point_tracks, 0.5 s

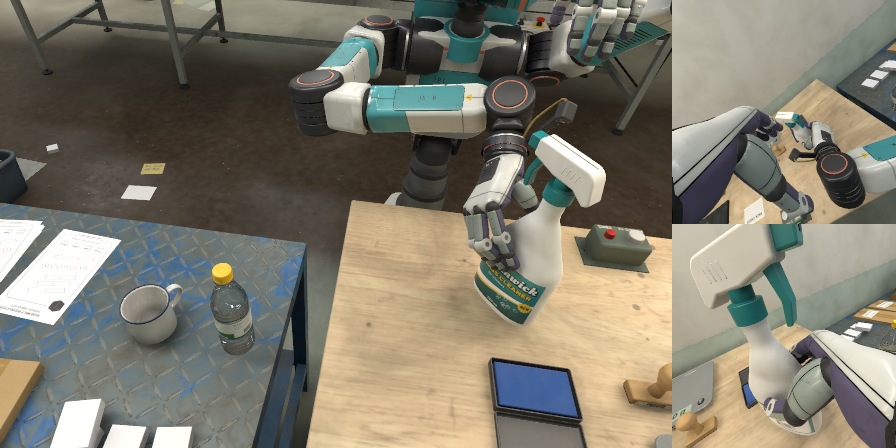R 255 37 582, 41 91 -3, -83 36 -42, 50, tips 16 15 122, 21 79 123, 4 79 123, -12 78 119, -28 74 107. L 289 -241 533, -3 71 70, 15 -69 71, 93, tips 15 10 122, 21 -103 119, 4 -105 123, -13 -106 119, -28 -102 98. Camera 1467, 3 -71 -70
0: (486.1, 169.8, 0.585)
1: (539.6, 240.5, 0.596)
2: (506.1, 260.5, 0.567)
3: (0.016, 0.015, 0.122)
4: (0.021, 0.079, 0.123)
5: (0.004, 0.079, 0.123)
6: (-0.012, 0.078, 0.119)
7: (-0.028, 0.074, 0.107)
10: (614.8, -89.0, 0.449)
11: (557.2, 13.3, 0.573)
12: (578.9, 47.2, 0.493)
13: (0.015, 0.010, 0.122)
14: (0.021, -0.103, 0.119)
15: (0.004, -0.105, 0.123)
16: (-0.013, -0.106, 0.119)
17: (-0.028, -0.102, 0.098)

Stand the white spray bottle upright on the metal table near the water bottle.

0: (480.1, 166.6, 0.586)
1: (530.3, 239.0, 0.595)
2: (503.7, 254.7, 0.572)
3: (0.019, 0.044, 0.113)
4: (0.020, 0.061, 0.121)
5: (0.005, 0.068, 0.121)
6: (-0.012, 0.073, 0.119)
10: (616.1, -89.3, 0.449)
11: (558.2, 13.1, 0.573)
12: (580.2, 47.0, 0.493)
